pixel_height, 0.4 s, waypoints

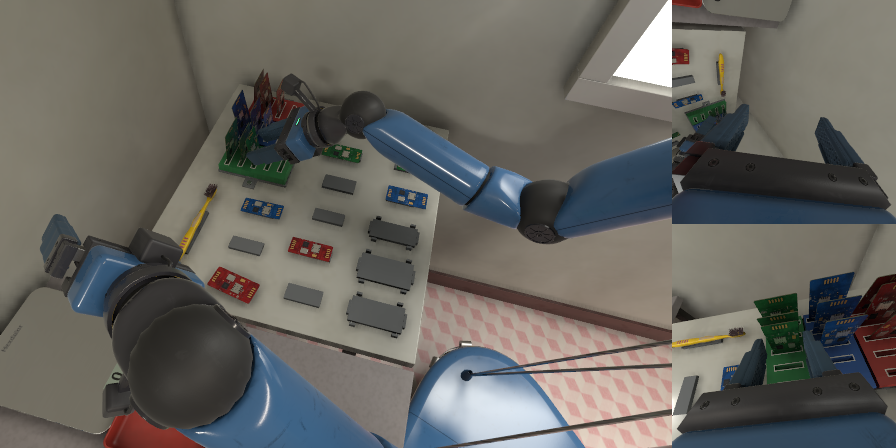R -106 590 552, -80 57 20, 24 0 97, 52. L -210 387 211, -60 48 64, -68 -73 -9, 94. Base. Camera 653, 5 84 54, 100 -6 0

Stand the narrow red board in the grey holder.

R270144077504497498500 L110247266 B500500500
